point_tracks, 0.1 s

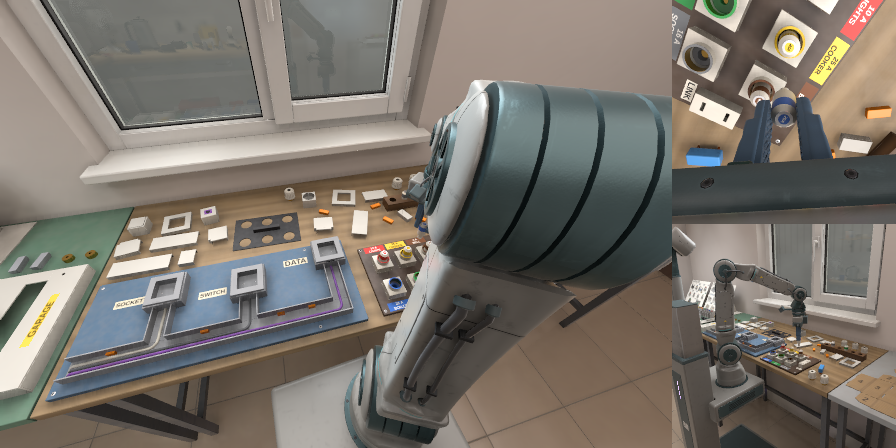R 216 2 605, 0 71 70, -76 -45 46, 19. Base. Camera 549, 0 -71 -70
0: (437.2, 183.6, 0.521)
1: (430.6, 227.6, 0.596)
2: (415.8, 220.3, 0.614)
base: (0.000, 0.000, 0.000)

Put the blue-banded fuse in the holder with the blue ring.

0: (429.1, 196.2, 0.490)
1: (419.3, 239.0, 0.570)
2: (411.4, 234.8, 0.579)
